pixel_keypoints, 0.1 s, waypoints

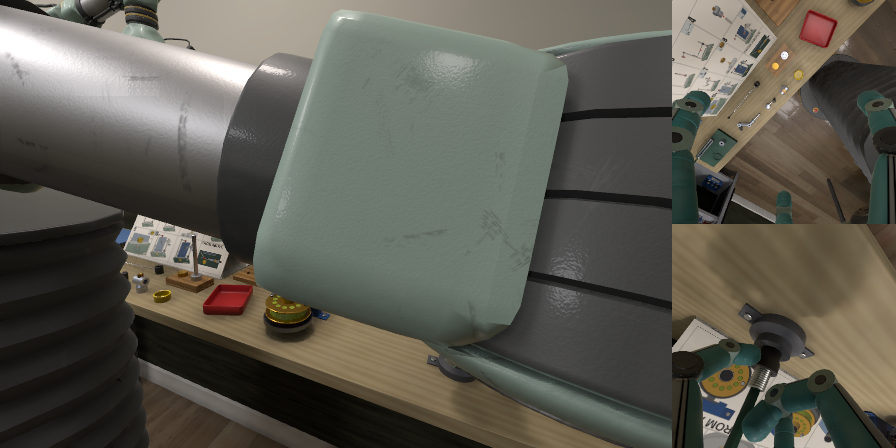R 207 224 519, 8 66 75, -98 -8 17, 41, tips 0 -32 139, -18 -10 95, -28 16 147. L -419 -273 671, -5 97 24, 76 20 -62, 142, tips 0 82 147, 71 -41 147, -71 -41 147. Base. Camera 378, 5 -97 -24

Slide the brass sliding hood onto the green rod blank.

R614650447616696457582690455t500500500i499501501m500500501 L309229499328314499301320499 B500500500
